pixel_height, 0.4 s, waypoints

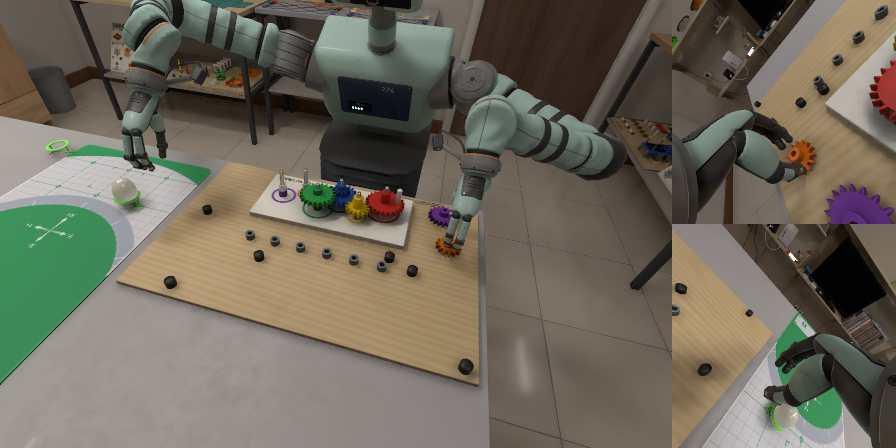R -319 356 556, 0 100 0, -29 0 -96, 28, tips 13 19 105, 20 60 105, 5 60 105. L 225 439 460, 0 100 0, 29 0 96, 29, tips 13 -18 105, 20 -60 106, 5 -60 105. Base. Camera 482, 2 67 74, 100 -3 0

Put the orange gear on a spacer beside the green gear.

R153158125500500500501t500500500i500500500 L450238033500500500501t500500500i500501500m500500500
